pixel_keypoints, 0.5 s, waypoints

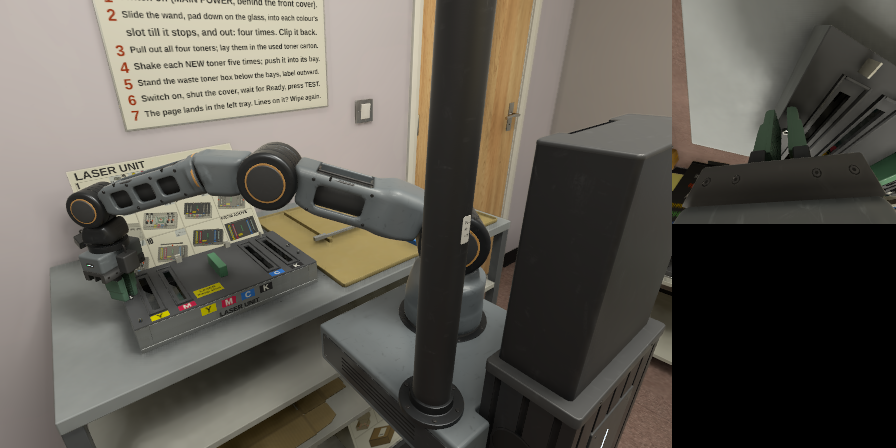R -430 136 773, 4 91 40, 33 -39 86, 12. Base. Camera 495, -4 -91 -40

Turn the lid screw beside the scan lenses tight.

R269526477289611483283602474 B500500500
